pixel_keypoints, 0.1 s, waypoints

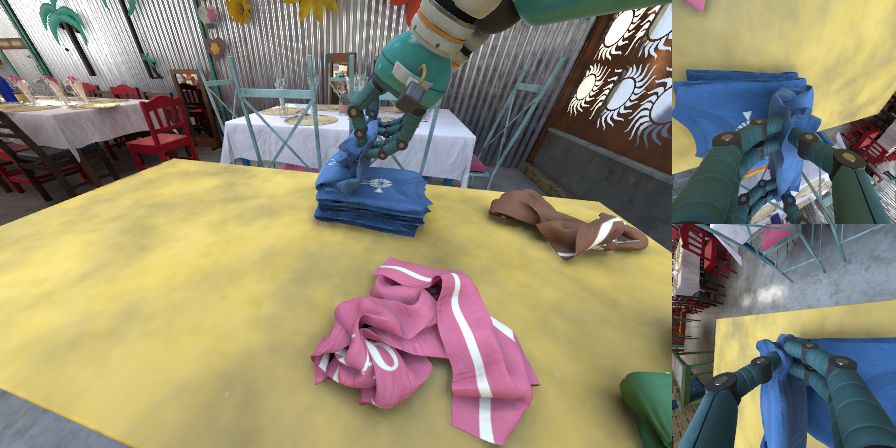R 84 -209 464, -53 33 78, 77 56 29, 1, tips 0 -10 144, 12 8 146, -12 10 144. L 54 -129 363, -34 47 81, -89 -45 -11, 2, tips 0 11 144, 12 -7 146, -12 -9 145. Base. Head 0 35. Camera 1058, 0 -82 -57

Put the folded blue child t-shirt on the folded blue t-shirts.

R600295515547361518553368513t500521488i500482491m500486494 L600298529542396520551404520t500479489i500516491m500513494 B500500500 E499499
